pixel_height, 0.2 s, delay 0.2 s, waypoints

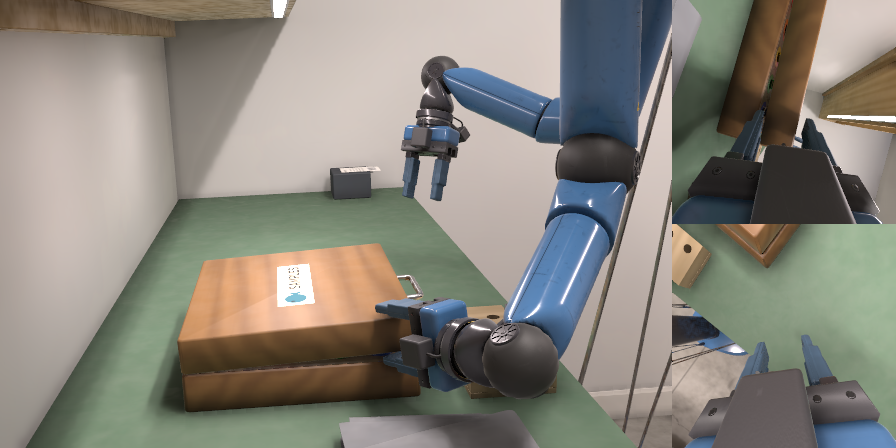R 150 285 1500, -20 94 -27, -81 0 59, 49. L 57 359 960, -52 16 84, -12 -99 11, 56. Base. Camera 449, -1 22 98, 100 4 0

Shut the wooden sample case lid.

R421192164500500500506 L393335090500500499499 B500500500
